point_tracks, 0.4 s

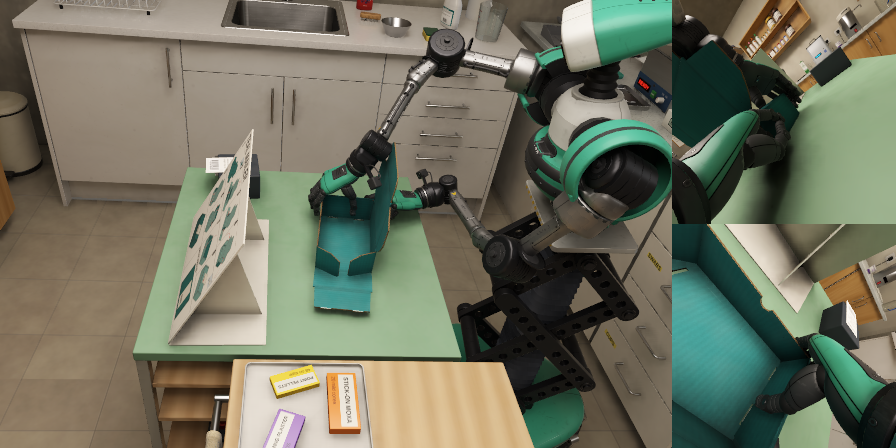R -3 -40 1470, 1 66 75, -99 9 -6, 77, tips 31 3 124, 20 96 125, 4 94 125, -13 98 122, -27 91 109. L 98 -11 1509, -67 69 29, 69 42 60, 0, tips 33 -78 94, 28 -109 122, 6 -41 64, -10 -37 59, -22 -37 54. Base. Camera 1683, 9 -80 -60
0: (333.4, 174.9, 1.380)
1: (352.2, 206.1, 1.473)
2: (315.7, 209.3, 1.467)
3: (0.031, 0.003, 0.124)
4: (0.020, 0.096, 0.125)
5: (0.004, 0.094, 0.125)
6: (-0.013, 0.098, 0.122)
7: (-0.027, 0.091, 0.109)
10: (402.2, 187.6, 1.475)
11: (373.6, 220.4, 1.515)
12: (368.9, 217.3, 1.503)
13: (0.033, -0.078, 0.094)
14: (0.028, -0.109, 0.122)
15: (0.006, -0.041, 0.064)
16: (-0.010, -0.037, 0.059)
17: (-0.022, -0.037, 0.054)
base: (0.000, 0.000, 0.000)

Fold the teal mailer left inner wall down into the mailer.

0: (332.9, 179.4, 1.376)
1: (353.6, 209.8, 1.472)
2: (312.2, 213.6, 1.463)
3: (0.012, -0.007, 0.123)
4: (0.022, 0.099, 0.125)
5: (0.004, 0.099, 0.125)
6: (-0.013, 0.099, 0.122)
7: (-0.027, 0.099, 0.106)
10: (401.3, 187.9, 1.476)
11: (373.1, 221.1, 1.515)
12: (368.4, 218.1, 1.503)
14: (0.015, -0.112, 0.120)
15: (0.006, -0.042, 0.066)
16: (-0.010, -0.038, 0.060)
